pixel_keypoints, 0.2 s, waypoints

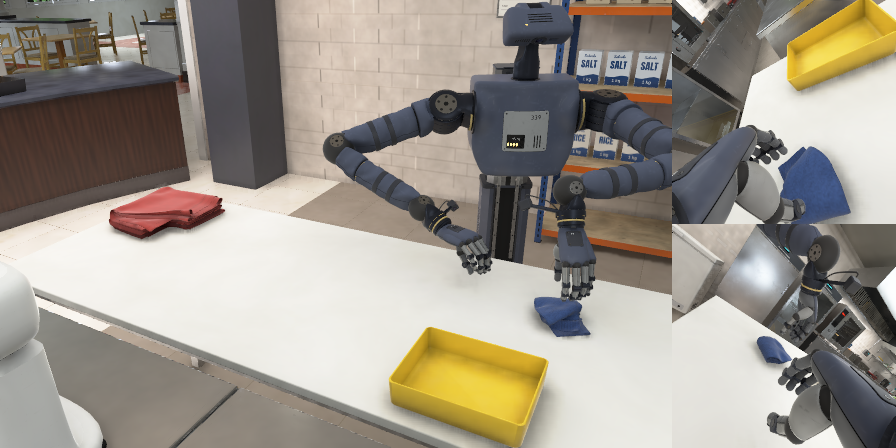R 373 116 1497, 34 94 4, 57 -18 -80, 38, tips 15 20 124, 21 73 126, 4 73 125, -13 74 122, -28 76 109. L 525 144 1321, 4 88 48, 8 -48 87, 63, tips 15 -8 125, 21 -86 125, 4 -86 125, -12 -86 121, -28 -88 109. Base. Camera 783, -4 -91 -41

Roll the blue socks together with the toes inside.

R625500500633566498647562502t500500500i500500500m500500500l500500500 L730519511718575505727601504t500500500i500500500m500499500l500500500 B500500500
